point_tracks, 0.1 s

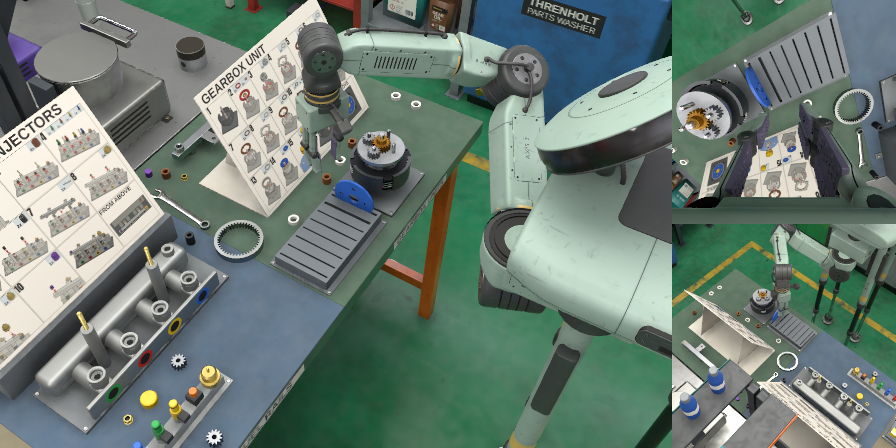R -22 -133 1358, 2 64 77, -85 41 -32, 38. Base. Camera 1143, -1 -64 -77
0: (321.5, 106.5, 1.266)
1: (336.2, 148.5, 1.368)
2: (310.6, 159.9, 1.349)
base: (0.000, 0.000, 0.000)

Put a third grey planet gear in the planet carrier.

0: (301.4, 126.3, 1.239)
1: (317.2, 167.9, 1.340)
2: (291.2, 180.1, 1.320)
